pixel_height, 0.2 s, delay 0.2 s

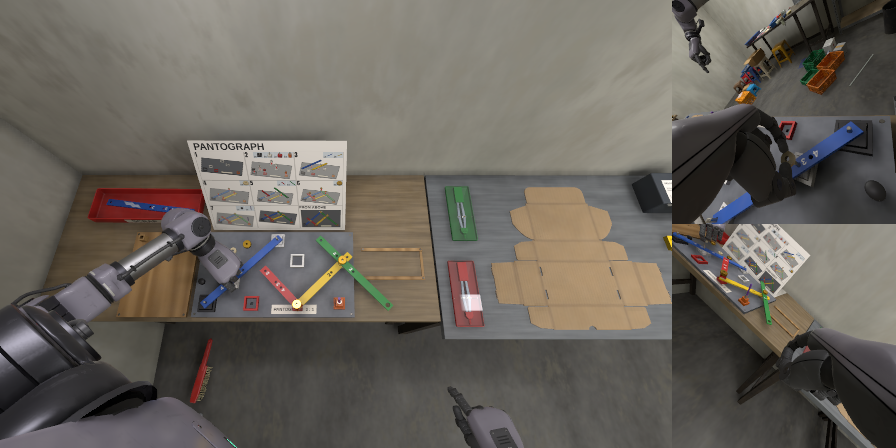R 273 773 -137, 0 100 0, -18 0 98, 0, tips 33 78 95, 26 110 121, 5 40 64, -11 37 59, -27 36 54. L -303 890 196, 1 100 0, -70 1 71, 6, tips 15 -30 109, 22 -58 110, 5 -44 63, -12 -43 56, -28 -40 50. Base. Head 35 68. Camera 939, 0 93 38, 100 0 0

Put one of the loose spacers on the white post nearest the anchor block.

R465422166t500500499i500500500m500500501r500500500l500500500 L230278039500500500494t501493497i500506497m500500500r500500500l500501501 B500500500
